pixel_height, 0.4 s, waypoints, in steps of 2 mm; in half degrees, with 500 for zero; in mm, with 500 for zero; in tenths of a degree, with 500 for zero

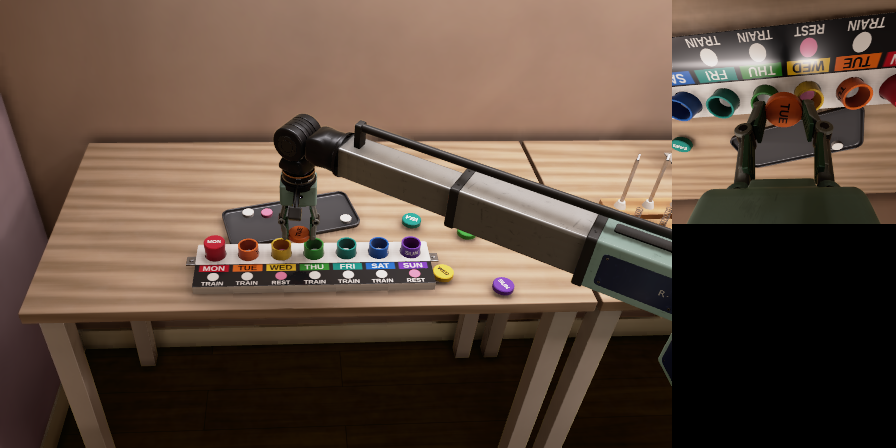R -48 898 1054, 0 100 0, -100 0 -1, 43. Base. Camera 1842, 2 64 77, 100 -3 0

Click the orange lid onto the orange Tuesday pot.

R249228471500495500491 B501500500
